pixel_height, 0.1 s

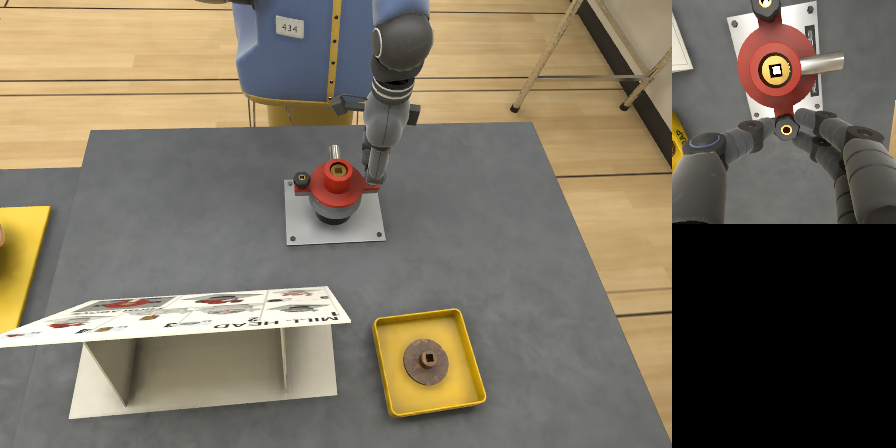R 115 617 489, 1 100 0, 12 0 99, 20, tips 0 -22 177, 15 21 178, -15 21 178. Base. Camera 763, 6 86 51, 100 -7 0

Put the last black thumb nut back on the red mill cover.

R373167143500500500485t500509497i500493498m500492497 B500500500
